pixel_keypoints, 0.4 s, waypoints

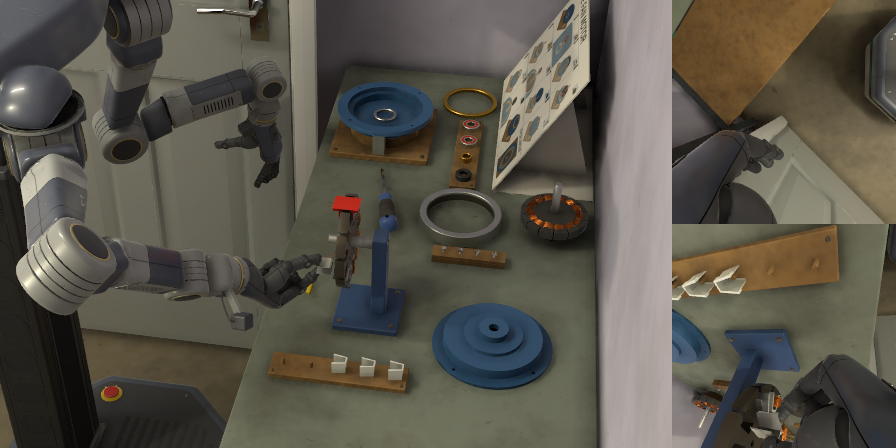R -35 69 1786, 85 -42 32, 3 63 77, 7, tips 16 30 124, 16 60 126, 7 44 66, -10 42 59, -22 40 54. L -201 -127 2351, -67 35 66, -68 -65 -35, 96, tips 15 12 123, 21 -106 124, 4 -106 125, -12 -107 122, -28 -104 102. Base. Camera 2082, 0 -79 -61

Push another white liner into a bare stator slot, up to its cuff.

R415614499480559501480570498t500510497i501492497m500500497r500501498l500501499 L440374500
